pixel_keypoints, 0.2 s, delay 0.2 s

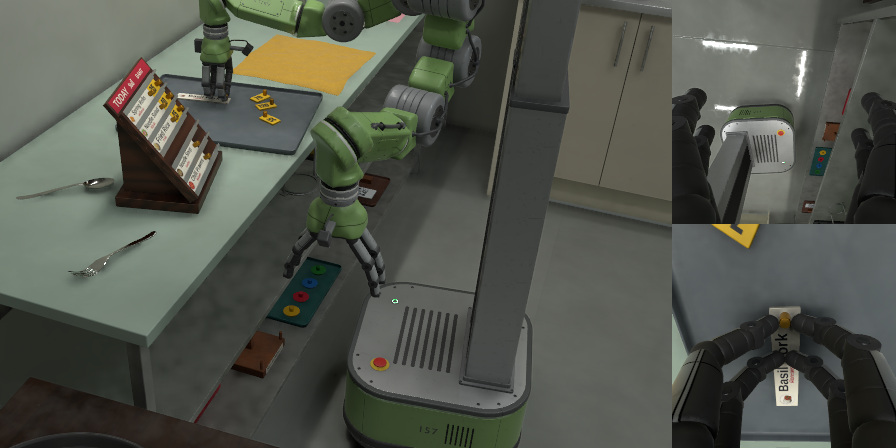R -293 -326 2089, -4 83 56, -15 55 -82, 10, tips 18 -11 146, 18 14 146, -18 8 146, -18 -7 146. L -2 83 1384, -4 83 55, -96 -19 21, 126, tips 18 74 147, 18 -74 147, -18 -74 147, -18 74 147. Base. Camera 927, 4 -83 -56

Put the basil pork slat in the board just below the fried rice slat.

R380236500384298502380309498t500495500i500504500m500507500r500491500 L501482500 B500500500
